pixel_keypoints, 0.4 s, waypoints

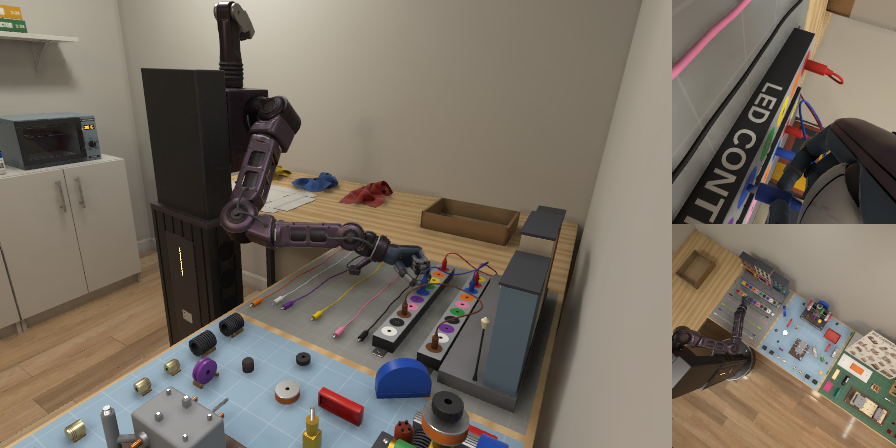R 204 135 920, 55 68 -49, 79 -22 57, 2, tips 14 28 90, 16 47 92, 6 37 53, -9 36 47, -18 35 43. Base. Camera 490, 3 -94 -35

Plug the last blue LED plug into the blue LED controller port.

R556532500586590502591587498t502511495i501489494m500501499r500500499l501499500
